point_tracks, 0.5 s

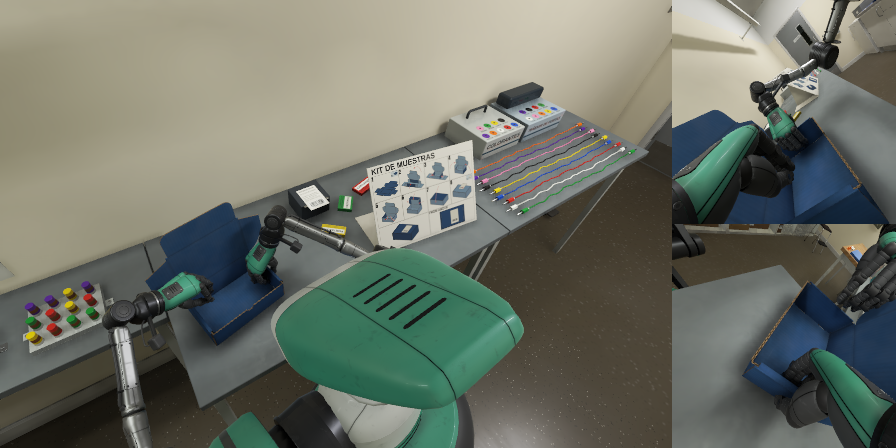R -206 166 1096, 12 56 82, -70 63 -33, 4, tips 15 38 122, 20 56 123, 4 57 122, -12 57 120, -27 59 109. L -340 197 941, 25 35 90, -66 74 -11, 0, tips 14 -39 124, 22 -48 125, 4 -49 125, -12 -51 121, -27 -53 110. Base. Camera 1752, 3 -68 -73
0: (257.1, 257.6, 0.998)
1: (271.6, 273.7, 1.099)
2: (265.8, 278.9, 1.092)
3: (0.015, 0.038, 0.122)
4: (0.020, 0.056, 0.123)
5: (0.004, 0.057, 0.122)
6: (-0.012, 0.057, 0.120)
7: (-0.027, 0.059, 0.109)
10: (178.3, 288.5, 0.833)
11: (204.9, 299.8, 0.940)
12: (210.2, 294.0, 0.942)
13: (0.014, -0.039, 0.124)
14: (0.022, -0.048, 0.125)
15: (0.004, -0.049, 0.125)
16: (-0.012, -0.051, 0.121)
17: (-0.027, -0.053, 0.110)
base: (0.000, 0.000, 0.000)

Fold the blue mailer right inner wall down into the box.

0: (260.9, 254.3, 1.002)
1: (272.3, 273.1, 1.101)
2: (265.0, 278.9, 1.089)
3: (0.015, 0.035, 0.123)
4: (0.020, 0.059, 0.124)
5: (0.004, 0.060, 0.123)
6: (-0.012, 0.060, 0.120)
7: (-0.027, 0.062, 0.109)
10: (169.6, 303.5, 0.860)
11: (205.5, 305.5, 0.967)
12: (209.3, 299.6, 0.964)
13: (0.014, -0.043, 0.123)
14: (0.022, -0.049, 0.125)
